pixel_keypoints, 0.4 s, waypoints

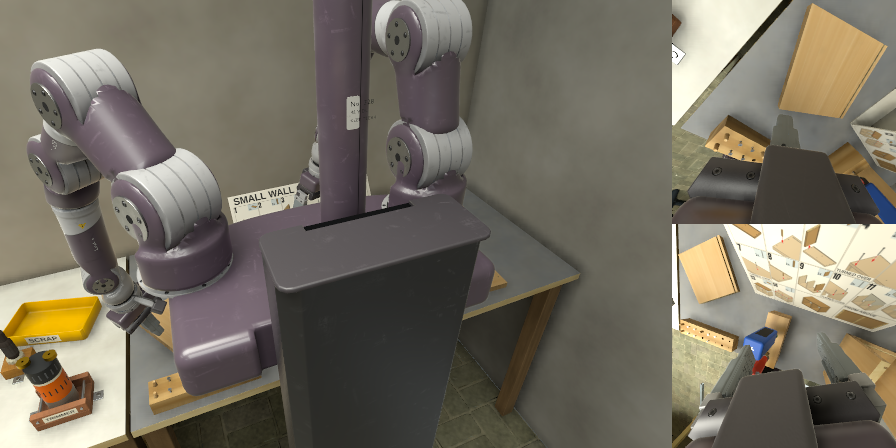R -63 -22 1051, -24 79 56, 63 -31 71, 90. L -420 245 977, 16 66 73, 47 -70 53, 0. Base. Camera 1659, -2 -82 -57

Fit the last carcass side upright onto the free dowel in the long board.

R482424496456496497486476497 L290617498322649500314664497 B500501500
